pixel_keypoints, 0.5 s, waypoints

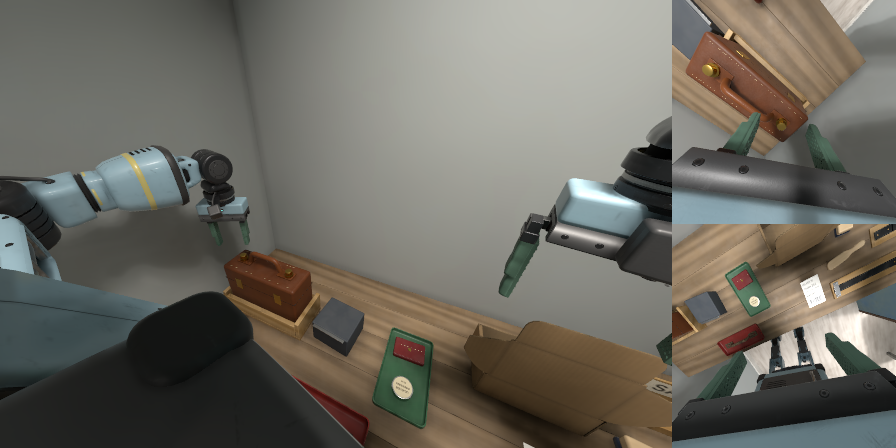R 243 87 222, 0 86 51, 78 32 -53, 110. L -288 44 626, 0 85 52, -100 3 -5, 64. Base. Camera 658, 0 -86 -51

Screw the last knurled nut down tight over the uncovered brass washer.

R835466501 L380461427366529414418519450 B500500500
